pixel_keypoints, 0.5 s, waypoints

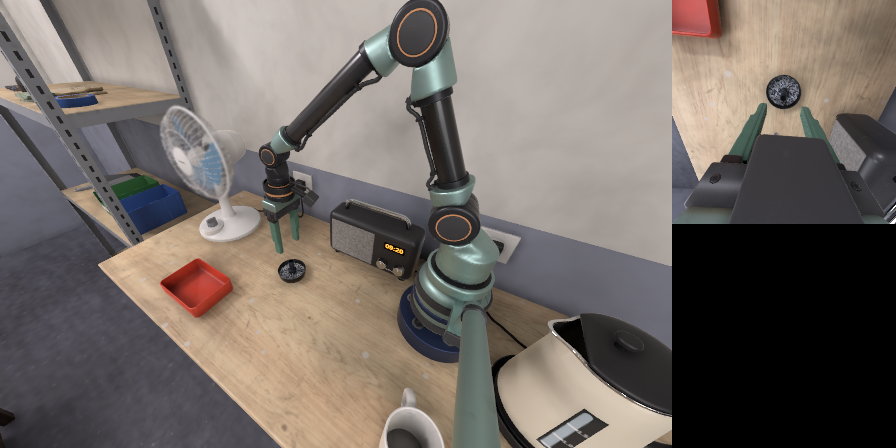R -124 46 613, -1 80 60, 55 -50 67, 50. Camera 521, 0 -80 -60

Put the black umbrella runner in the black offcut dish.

R444455479440530476460506486
